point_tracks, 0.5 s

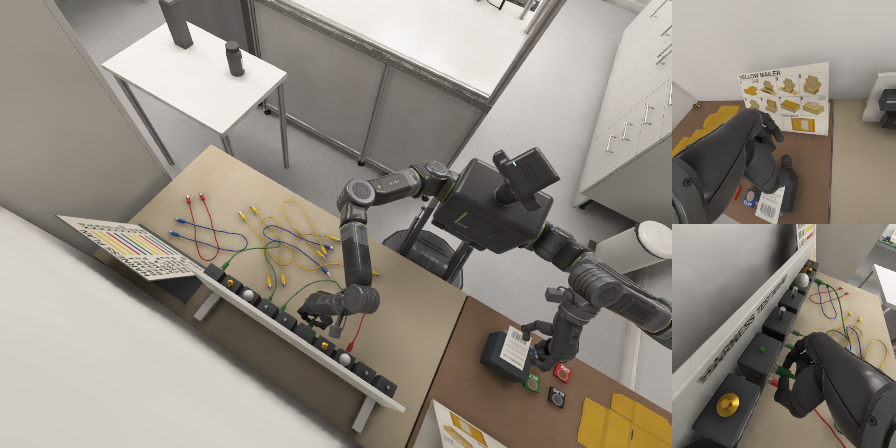R -70 294 928, -18 73 66, -88 -43 23, 3, tips 16 34 106, 18 59 109, 6 46 62, -10 43 56, -22 42 51. L 467 304 777, -37 42 83, -5 -90 43, 12, tips 17 -28 106, 17 -66 108, 7 -43 74, -10 -40 66, -22 -39 59. Base. Camera 1105, 9 -44 -89
0: (317.3, 299.4, 0.849)
1: (314.7, 324.6, 0.926)
2: (307.9, 320.6, 0.931)
3: (0.016, 0.034, 0.106)
4: (0.018, 0.059, 0.109)
5: (0.006, 0.046, 0.062)
6: (-0.010, 0.043, 0.056)
7: (-0.022, 0.042, 0.051)
10: (572.6, 340.6, 0.677)
11: (522.3, 339.1, 0.783)
12: (526.3, 352.9, 0.770)
13: (0.017, -0.028, 0.106)
14: (0.017, -0.066, 0.108)
15: (0.007, -0.043, 0.074)
16: (-0.010, -0.040, 0.066)
17: (-0.022, -0.039, 0.059)
base: (0.000, 0.000, 0.000)

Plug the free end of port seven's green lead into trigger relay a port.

0: (322.5, 287.0, 0.844)
1: (322.5, 314.3, 0.919)
2: (311.8, 309.4, 0.926)
3: (0.017, 0.027, 0.107)
4: (0.017, 0.067, 0.107)
5: (0.006, 0.045, 0.068)
6: (-0.010, 0.041, 0.062)
7: (-0.022, 0.040, 0.055)
10: (572.7, 340.5, 0.677)
11: (522.3, 339.0, 0.784)
12: (526.4, 353.0, 0.770)
17: (-0.021, -0.039, 0.059)
base: (0.000, 0.000, -0.001)
